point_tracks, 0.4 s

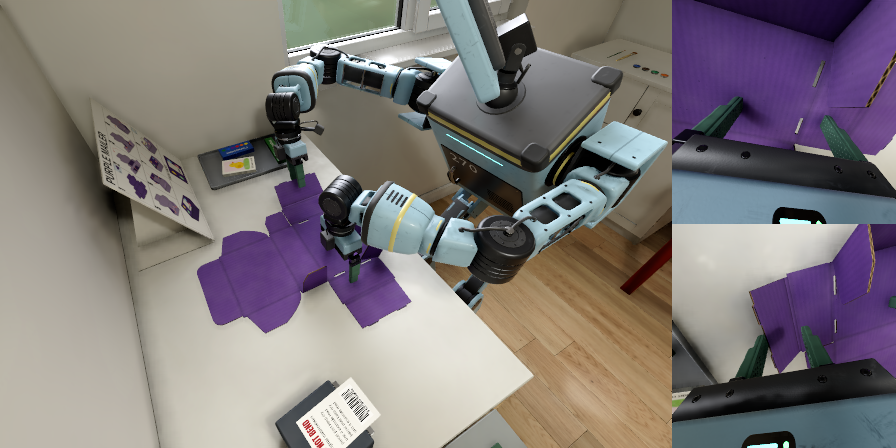R -111 -130 996, 11 80 59, 47 48 -74, 48. L 11 90 850, 1 69 72, 50 62 -60, 109. Base. Camera 1512, -1 -69 -72
0: (288.7, 138.9, 0.925)
1: (292.1, 173.7, 1.021)
2: (301.2, 182.7, 0.971)
10: (339.7, 226.0, 0.764)
11: (353.5, 278.2, 0.811)
12: (327.0, 242.1, 0.889)
base: (0.000, 0.000, 0.000)

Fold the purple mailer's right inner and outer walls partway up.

0: (286.5, 133.2, 0.919)
1: (292.6, 172.1, 1.003)
2: (301.2, 177.8, 0.950)
10: (339.2, 228.7, 0.771)
11: (353.3, 280.4, 0.818)
12: (327.1, 244.5, 0.897)
